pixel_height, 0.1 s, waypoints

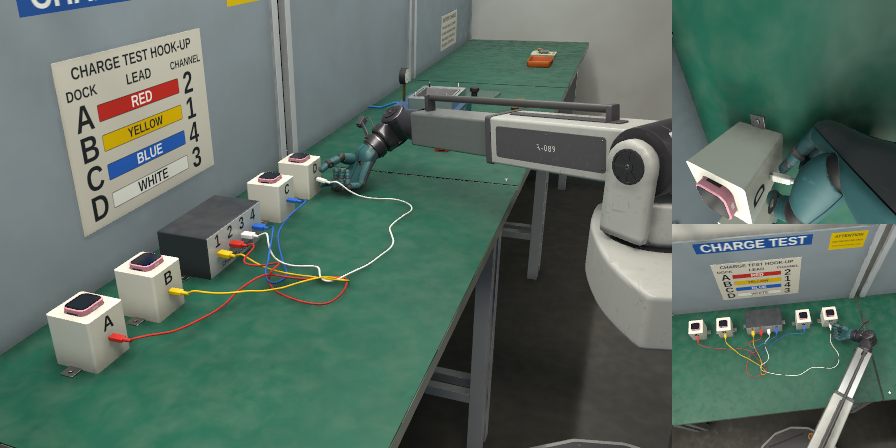R -48 545 1548, -86 -3 -51, -7 100 6, 8, tips 14 28 121, 15 67 123, 6 36 86, -9 31 79, -18 32 70. Base. Camera 590, -1 40 92, 100 3 0

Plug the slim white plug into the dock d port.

R323175046499496497500t500500500i500500500m500499500r500499499l500501500 B500499500
